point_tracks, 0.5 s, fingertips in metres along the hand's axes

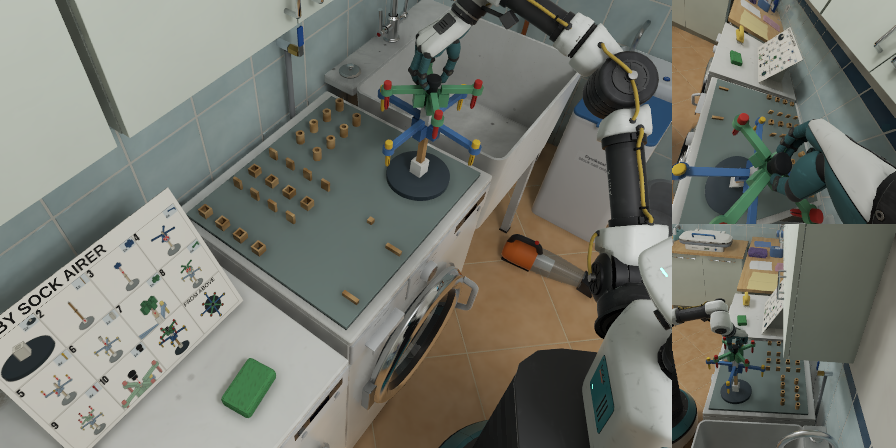R 206 -304 1175, 1 62 78, -93 29 -22, 29, tips 15 24 124, 24 68 125, 7 68 125, -10 40 66, -21 39 59. Base. Camera 1901, 0 -62 -79
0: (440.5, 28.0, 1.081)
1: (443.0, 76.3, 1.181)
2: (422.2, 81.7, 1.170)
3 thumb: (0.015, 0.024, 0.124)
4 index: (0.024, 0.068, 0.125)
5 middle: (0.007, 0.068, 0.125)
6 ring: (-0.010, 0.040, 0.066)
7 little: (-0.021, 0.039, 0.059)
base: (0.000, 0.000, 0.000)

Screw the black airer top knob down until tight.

0: (441.1, 28.3, 1.081)
1: (440.6, 80.2, 1.173)
2: (425.6, 78.2, 1.177)
3 thumb: (0.017, 0.041, 0.120)
4 index: (0.023, 0.059, 0.123)
5 middle: (0.006, 0.059, 0.122)
6 ring: (-0.010, 0.040, 0.061)
7 little: (-0.020, 0.039, 0.055)
